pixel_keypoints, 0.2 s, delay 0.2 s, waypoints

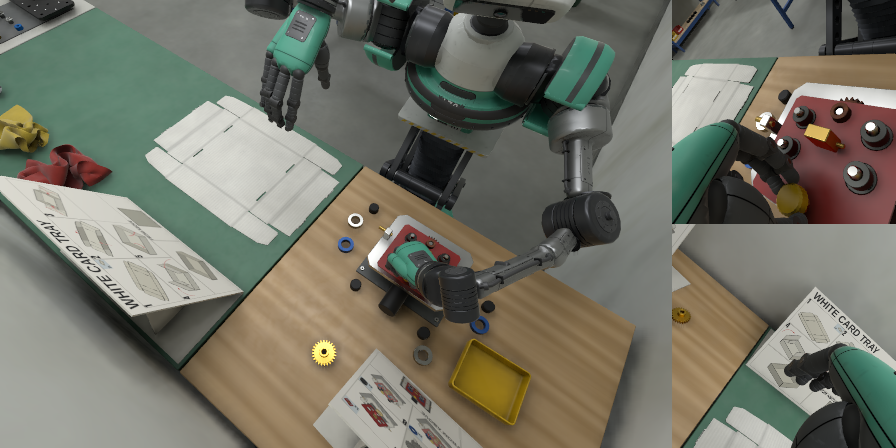R -50 -208 580, -3 49 87, -54 73 -42, 96, tips 15 -12 123, 21 106 124, 4 106 125, -13 107 122, -28 104 102. L 153 104 706, -3 49 87, 30 84 -46, 23, tips 15 -27 125, 24 -66 126, 6 -65 126, -10 -40 66, -21 -39 60. Base. Camera 766, 3 -49 -87

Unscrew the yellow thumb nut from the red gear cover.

R466215500 L587537500575581506570564494t502477492i498512496m499512494r500500497l500500497 B500500500
